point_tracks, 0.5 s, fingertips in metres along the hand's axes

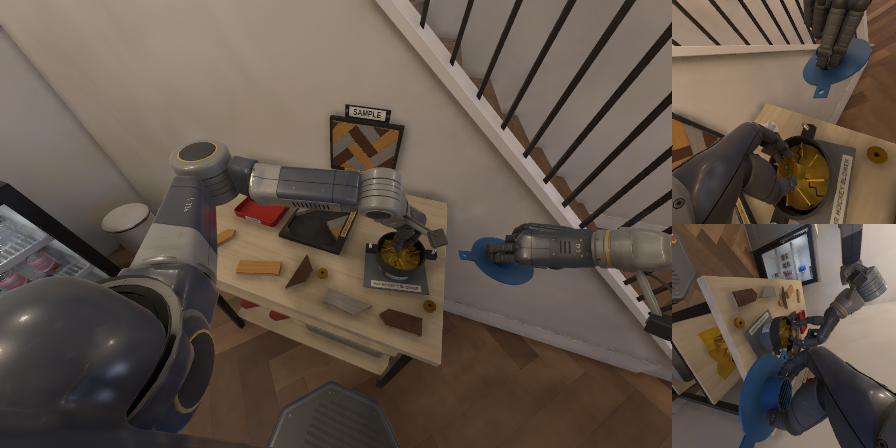R 369 66 481, 8 14 99, -99 -9 9, 45, tips 16 15 125, 23 75 125, 6 75 125, -10 43 56, -22 42 51. L 166 49 551, 0 68 73, -76 47 -44, 21, tips 15 -29 124, 24 -64 125, 6 -66 125, -10 -42 56, -22 -42 51. Base. Head 20 47. Camera 555, 0 -68 -73
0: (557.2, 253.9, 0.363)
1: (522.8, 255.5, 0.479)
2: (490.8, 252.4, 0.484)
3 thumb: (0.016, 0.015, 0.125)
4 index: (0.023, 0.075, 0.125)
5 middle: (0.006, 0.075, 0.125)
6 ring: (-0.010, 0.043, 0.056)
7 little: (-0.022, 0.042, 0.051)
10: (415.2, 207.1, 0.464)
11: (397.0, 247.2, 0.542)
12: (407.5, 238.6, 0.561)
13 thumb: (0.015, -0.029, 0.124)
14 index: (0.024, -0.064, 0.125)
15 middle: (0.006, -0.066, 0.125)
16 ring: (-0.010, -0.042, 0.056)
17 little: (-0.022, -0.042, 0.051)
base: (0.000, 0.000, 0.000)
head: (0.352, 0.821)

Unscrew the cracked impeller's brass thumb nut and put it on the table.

0: (557.6, 253.9, 0.363)
1: (519.4, 255.2, 0.479)
2: (494.7, 252.7, 0.483)
3 thumb: (0.016, 0.039, 0.120)
4 index: (0.023, 0.064, 0.123)
5 middle: (0.007, 0.064, 0.123)
7 little: (-0.021, 0.041, 0.051)
10: (415.1, 206.1, 0.465)
11: (404.7, 246.2, 0.544)
12: (400.5, 237.9, 0.561)
13 thumb: (0.016, -0.044, 0.120)
14 index: (0.023, -0.058, 0.123)
15 middle: (0.006, -0.058, 0.122)
17 little: (-0.021, -0.041, 0.052)
head: (0.350, 0.821)
